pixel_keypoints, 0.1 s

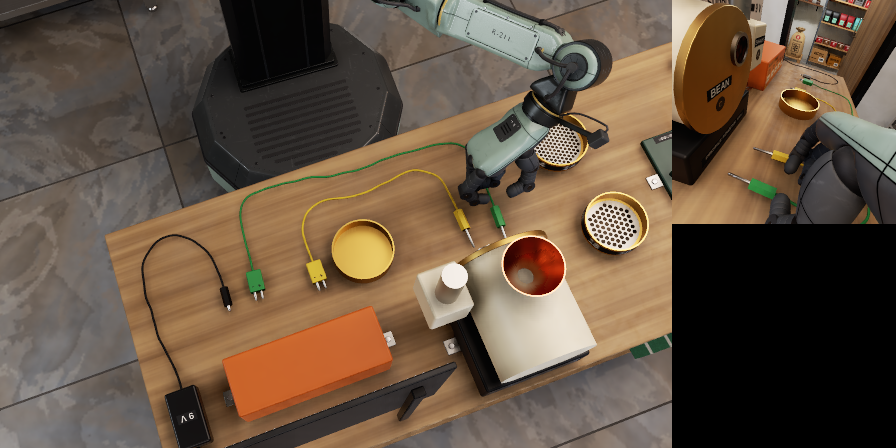R 268 -43 1237, 11 63 77, -97 24 -6, 15, tips 22 32 128, 23 80 130, 8 52 89, -14 48 80. Base. Camera 1187, -2 -34 -94

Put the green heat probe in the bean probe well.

R663384500670457500648465500t500500500i500500500m500500500r500500500 B500500500
